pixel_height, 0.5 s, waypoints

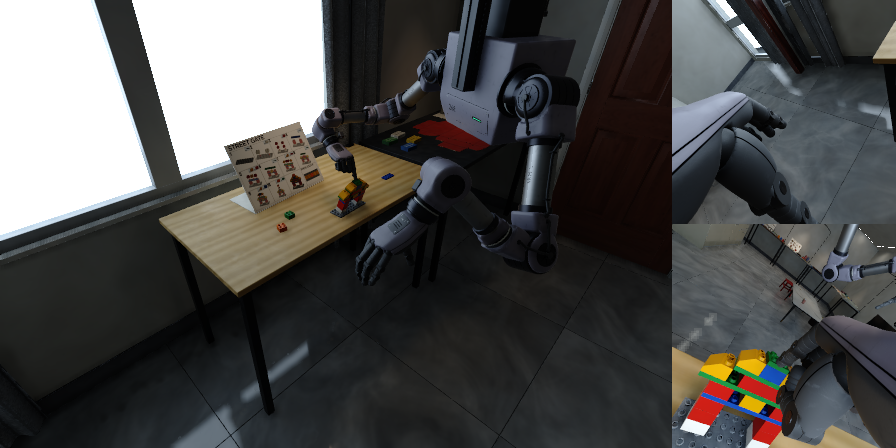R 39 635 1315, 15 97 -17, 59 -23 -77, 4, tips 21 44 80, 24 83 129, 5 44 75, -11 40 66, -27 37 60. L 101 501 590, 0 100 0, 96 0 29, 96, tips 15 12 123, 26 -105 124, 5 -106 125, -16 -106 122, -40 -102 103. Base. Camera 789, -1 55 83, 100 1 0

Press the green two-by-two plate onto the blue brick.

R347176148501501502496t501500501i497471497m500500500r500500500l500500500 L385266288 B500500500
